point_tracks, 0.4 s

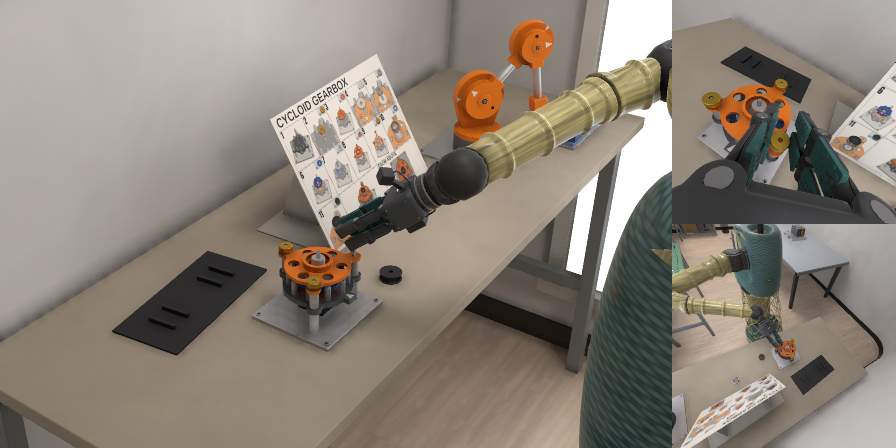R 31 12 1700, -78 41 47, 24 -50 83, 24. Base. Camera 1888, 1 -86 -51
0: (406.9, 201.3, 1.643)
1: (349.4, 236.1, 1.681)
2: (354.9, 223.6, 1.718)
base: (0.000, 0.000, 0.000)

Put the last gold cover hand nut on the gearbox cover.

0: (406.4, 201.8, 1.645)
1: (350.5, 233.1, 1.694)
2: (353.0, 227.4, 1.711)
